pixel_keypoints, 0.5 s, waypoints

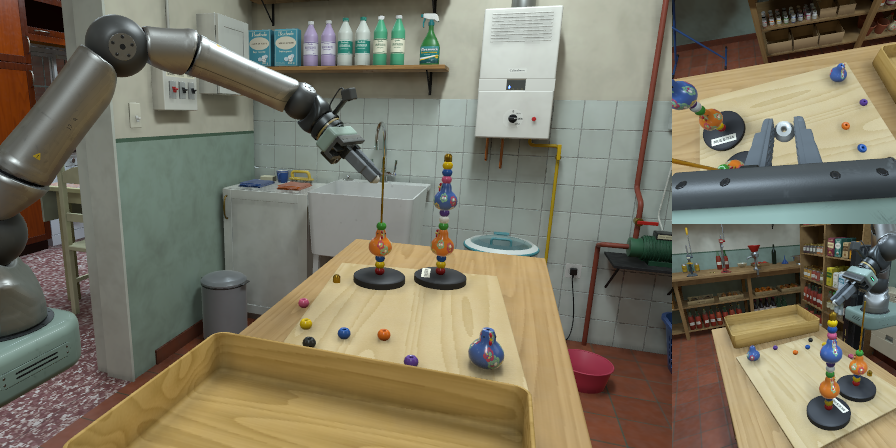R 76 -101 999, 68 71 -17, -42 19 -89, 21. Camera 406, 2 -97 -22

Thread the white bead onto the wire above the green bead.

R505315558546369569545369587
